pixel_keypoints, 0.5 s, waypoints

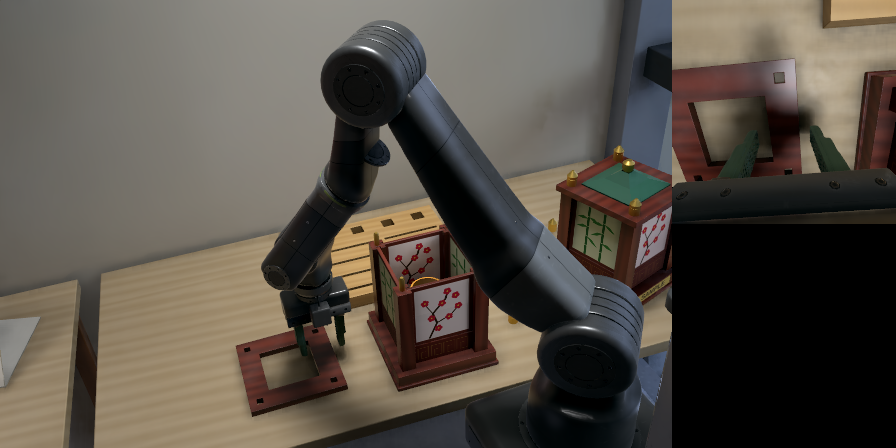R -25 211 1227, 10 82 56, 96 -24 17, 58. Camera 899, -10 -82 -56

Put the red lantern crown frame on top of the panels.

R479615511
